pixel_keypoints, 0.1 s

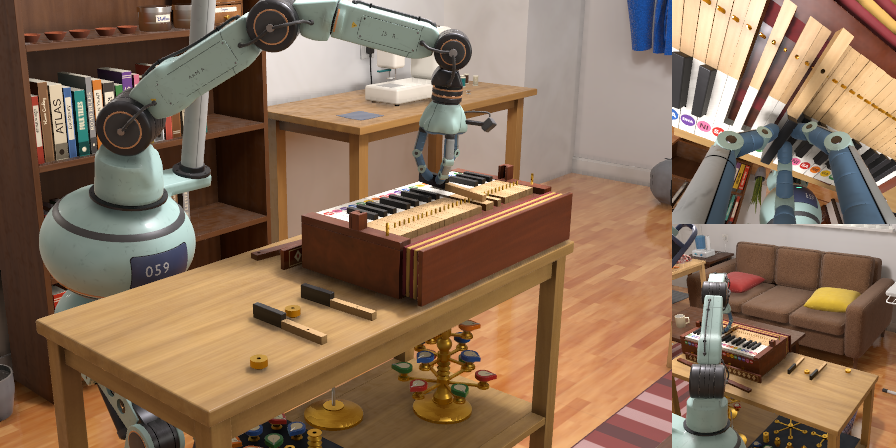R 205 -100 1820, -8 94 33, -70 18 -69, 15, tips 0 -14 147, 13 9 147, -13 9 147. Base. Camera 602, -1 -95 -30

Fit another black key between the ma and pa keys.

R607342501602427498596430504t500517491i494488495m507488494 B500500500
